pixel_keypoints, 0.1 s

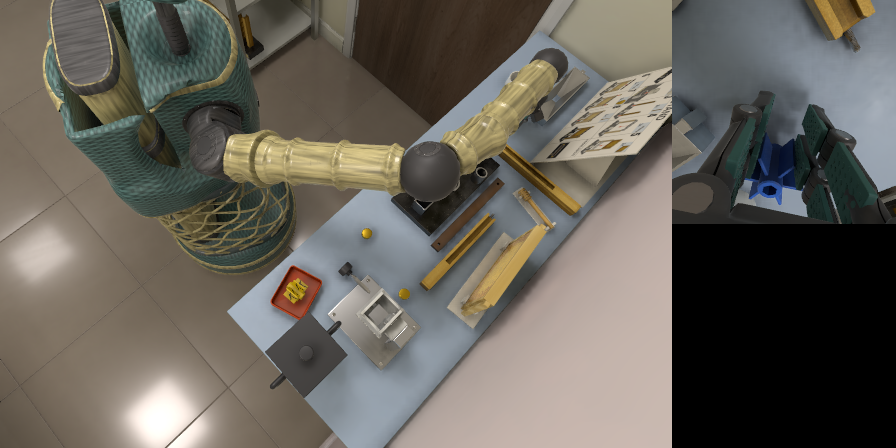R 515 -311 1252, 1 30 95, -99 -12 4, 29. Base. Camera 1091, 5 -33 -94

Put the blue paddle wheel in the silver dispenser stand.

R690292484683335480668337481
